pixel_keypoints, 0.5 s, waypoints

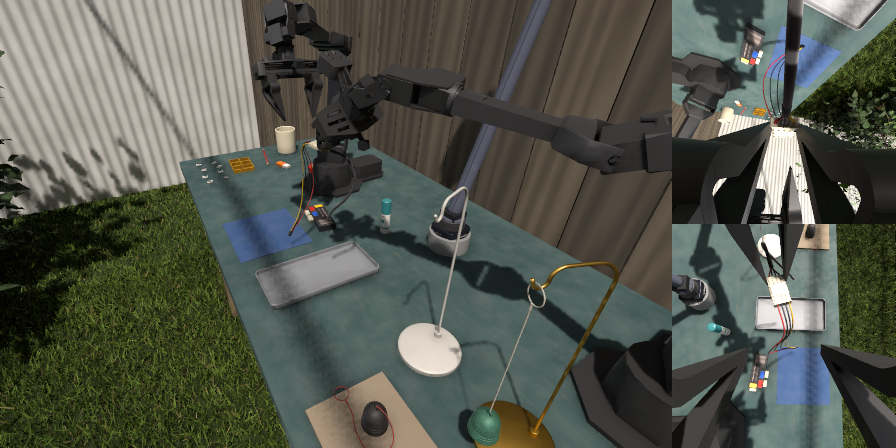R -81 -235 752, 18 97 17, -84 24 -48, 66. L -22 -162 699, -52 26 81, -70 41 -58, 22. Camera 526, -1 -85 -53

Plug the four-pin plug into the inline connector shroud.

R447211503462305497427295496 L533349538489417484493405490
